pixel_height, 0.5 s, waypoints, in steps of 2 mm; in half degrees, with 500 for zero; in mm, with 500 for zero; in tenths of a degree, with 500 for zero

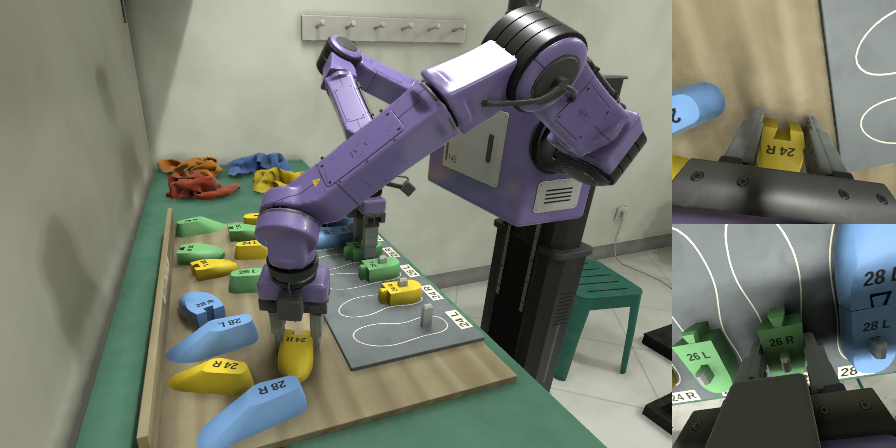R 64 386 799, 0 100 0, -30 0 95, 44. L -55 400 513, 1 99 17, 100 0 -8, 46. Base. Camera 1249, 0 38 92, 100 -1 0

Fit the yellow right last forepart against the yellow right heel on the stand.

R363247430500499499515 L297336424501500499490
